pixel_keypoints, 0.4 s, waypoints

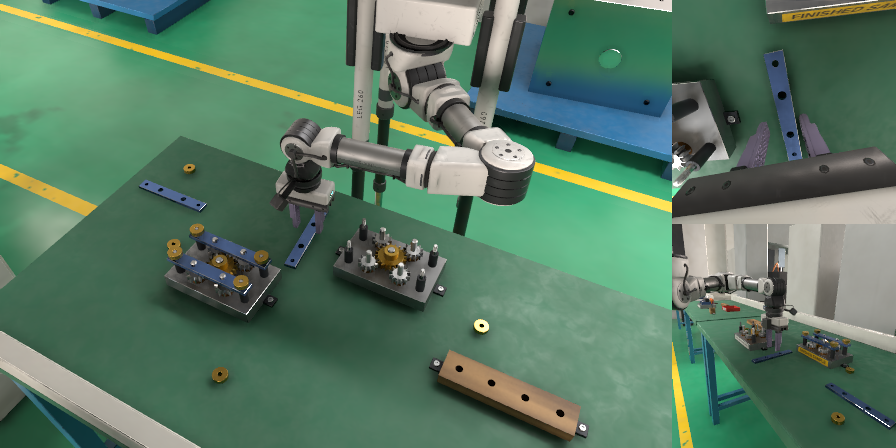R -60 0 1157, 1 69 73, -94 -24 24, 42. Base. Camera 887, -1 -69 -73

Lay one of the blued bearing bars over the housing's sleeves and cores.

R468453523484518521458506522
